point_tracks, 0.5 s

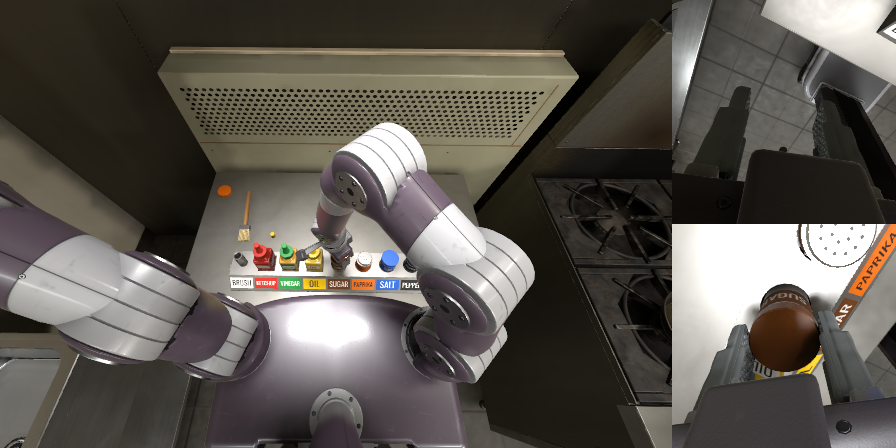R 9 94 768, 11 42 90, 59 70 -40, 50. L -454 163 611, 1 50 87, 97 -23 12, 49. Base. Head 0 60. Camera 1685, 0 -50 -87
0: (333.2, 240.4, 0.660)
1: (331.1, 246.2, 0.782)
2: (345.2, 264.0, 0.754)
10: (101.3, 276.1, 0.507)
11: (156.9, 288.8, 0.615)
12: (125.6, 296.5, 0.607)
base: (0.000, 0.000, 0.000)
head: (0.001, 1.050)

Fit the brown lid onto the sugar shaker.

0: (333.3, 241.9, 0.667)
1: (330.1, 245.9, 0.791)
2: (346.4, 266.7, 0.759)
10: (134.2, 244.9, 0.576)
11: (182.0, 258.0, 0.691)
12: (143.7, 267.1, 0.674)
